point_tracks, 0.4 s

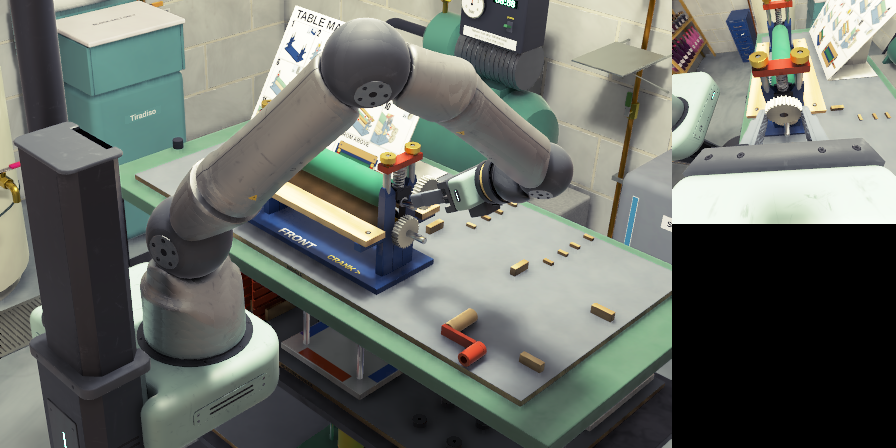R 147 -46 1533, -61 12 78, 72 -33 61, 48. Base. Camera 904, 2 -87 -50
0: (487.9, 181.1, 1.439)
1: (416.0, 200.0, 1.512)
2: (445.2, 186.1, 1.554)
base: (0.000, 0.000, 0.000)

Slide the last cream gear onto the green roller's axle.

0: (483.3, 197.7, 1.458)
1: (414.6, 214.5, 1.534)
2: (439.4, 202.4, 1.570)
